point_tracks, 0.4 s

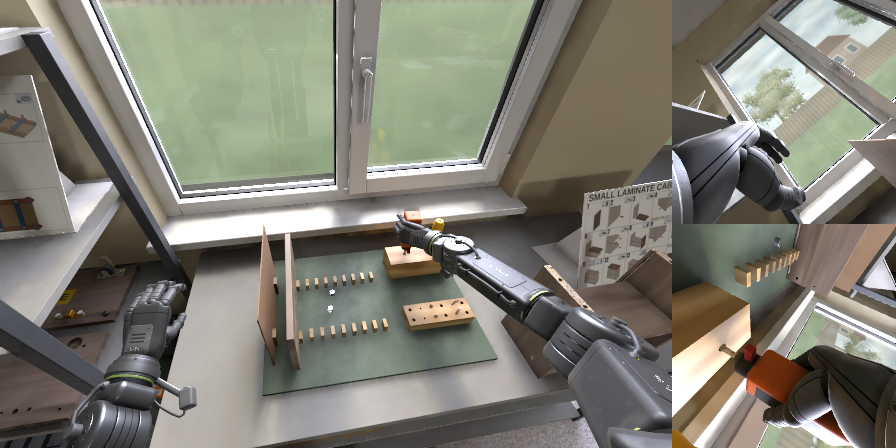R 211 13 833, 14 -37 92, -99 -5 13, 28, tips 13 16 106, 22 66 109, 4 48 100, -10 47 98, -28 70 93. L -281 143 512, -6 -12 99, 4 99 12, 40, tips 13 -12 104, 18 -66 105, 3 -65 105, -11 -66 102, -23 -68 91. Base. Head -9 42. Camera 1474, 0 -74 -67
0: (411.3, 245.6, 0.723)
1: (415.6, 227.8, 0.829)
2: (398.7, 226.9, 0.836)
3: (0.013, 0.016, 0.106)
4: (0.022, 0.066, 0.109)
5: (0.004, 0.048, 0.100)
6: (-0.010, 0.047, 0.098)
7: (-0.028, 0.070, 0.093)
10: (136.5, 336.8, 0.394)
11: (180.5, 318.2, 0.516)
12: (176.9, 286.2, 0.509)
13: (0.013, -0.012, 0.104)
14: (0.018, -0.066, 0.105)
15: (0.003, -0.065, 0.105)
16: (-0.011, -0.066, 0.102)
17: (-0.023, -0.068, 0.091)
base: (0.000, 0.000, 0.000)
head: (-0.158, 0.734)

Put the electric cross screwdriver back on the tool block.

0: (411.2, 246.2, 0.724)
1: (414.4, 228.0, 0.831)
2: (399.8, 227.2, 0.836)
3: (0.014, 0.016, 0.106)
4: (0.022, 0.067, 0.109)
5: (0.004, 0.047, 0.100)
6: (-0.010, 0.046, 0.098)
7: (-0.028, 0.071, 0.093)
10: (136.7, 336.7, 0.394)
11: (180.7, 318.1, 0.516)
12: (177.1, 286.1, 0.509)
13: (0.012, -0.013, 0.104)
15: (0.003, -0.066, 0.105)
16: (-0.011, -0.067, 0.102)
